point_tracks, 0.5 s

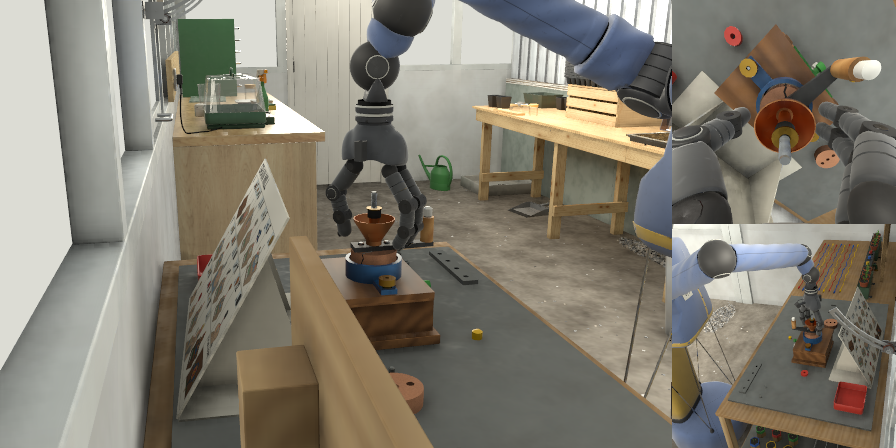R 62 10 1106, 1 96 27, 84 14 -53, 89, tips 0 -56 176, 15 55 178, -15 55 178. Base. Camera 487, -1 -96 -27
0: (373.0, 157.1, 1.074)
1: (344.6, 224.4, 1.135)
2: (402.0, 234.1, 1.078)
3: (0.000, -0.056, 0.176)
4: (0.015, 0.055, 0.178)
5: (-0.015, 0.055, 0.178)
base: (0.000, 0.000, 0.000)

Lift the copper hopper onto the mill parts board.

0: (372.8, 158.9, 1.075)
1: (350.7, 227.2, 1.130)
2: (394.8, 234.6, 1.085)
3: (0.000, -0.043, 0.169)
4: (0.015, 0.042, 0.172)
5: (-0.015, 0.042, 0.172)
